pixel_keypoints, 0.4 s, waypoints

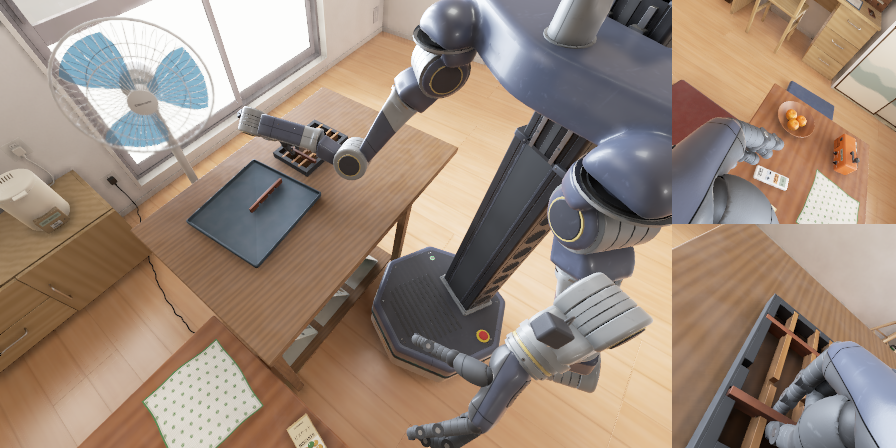R -142 -254 1138, 12 54 83, 66 -67 34, 0, tips 15 38 125, 16 57 125, 6 44 67, -10 41 59, -22 41 53. L 114 223 458, -80 9 60, 10 -96 28, 96, tips 15 12 123, 21 -106 124, 4 -106 125, -13 -107 122, -28 -104 102. Base. Camera 815, -5 -57 -82

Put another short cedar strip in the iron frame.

R449348505455394503461386506t500499500i500501500m500500500r500500501l500500500 L678770500582673500580810500 B500500500
